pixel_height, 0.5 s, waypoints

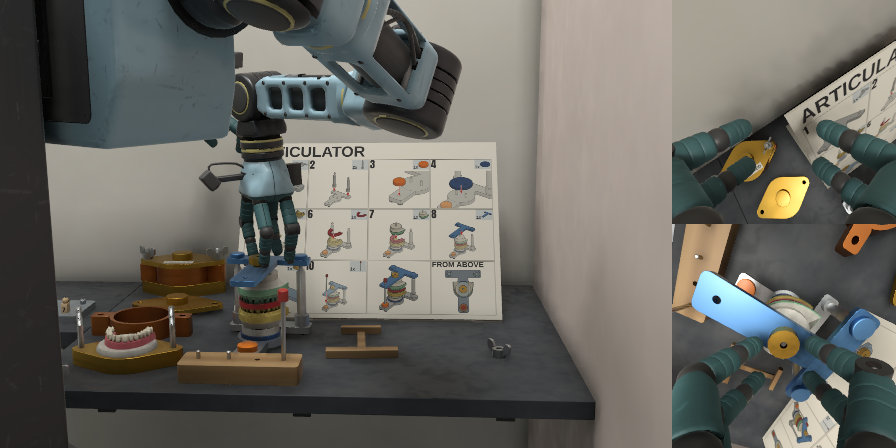R -97 263 1169, 5 100 2, -38 0 92, 36, tips 19 -26 131, 19 26 131, -19 26 131, -19 -26 131. L -171 129 1409, 31 79 53, 78 11 -62, 49, tips 18 33 116, 19 -33 116, -19 -32 116, -19 32 116. Base. Camera 398, 0 19 98, 100 1 0

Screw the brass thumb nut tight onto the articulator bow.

R269251135500500501480t500511500i500489500m500488500r500511500 L234141270500500500501t500499500i500500500m500500500r500500501 B500500500
